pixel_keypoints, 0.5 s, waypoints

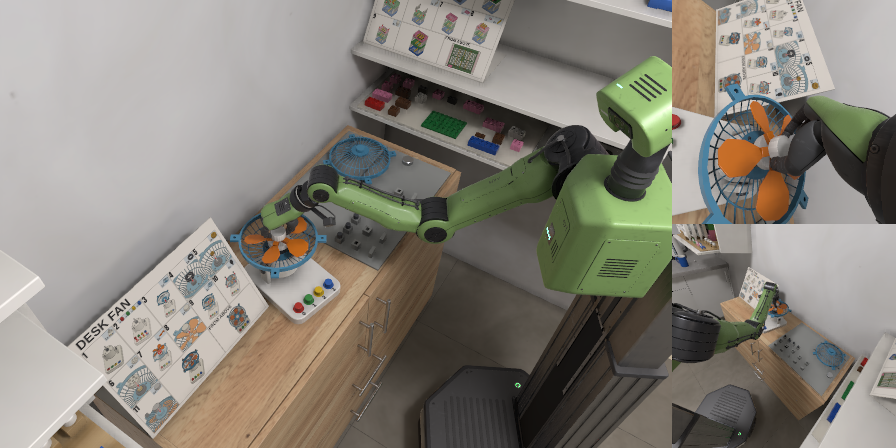R -149 22 1398, -12 40 91, -95 21 -21, 20, tips 17 22 124, 16 69 125, 7 45 63, -11 43 55. Base. Camera 2041, 1 -67 -74

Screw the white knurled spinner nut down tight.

R446489497446509499436514500t492523493i503478493m500500500r500500501 B500500500
